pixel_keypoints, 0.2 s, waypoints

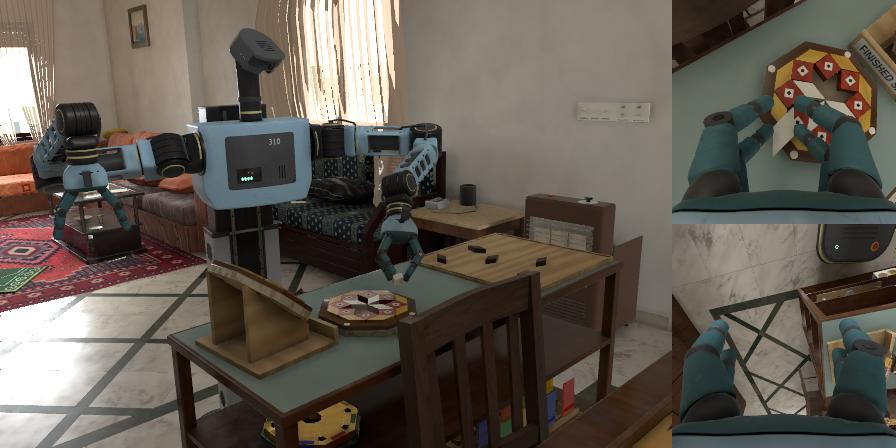R -506 7 1235, 3 97 24, 88 -14 44, 112, tips 19 -66 131, 19 66 131, -19 66 131, -19 -66 131. L 144 110 1351, -4 92 -40, -100 -7 -6, 20, tips 19 18 131, 19 -18 131, -19 -19 131, -19 18 131. Base. Camera 1342, -4 -97 -24

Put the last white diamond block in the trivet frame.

R249418500t500500500i500500500m500500500r500500500 L545510467531582467552585465t500500500i500500500m500506498r500494499 B500500500
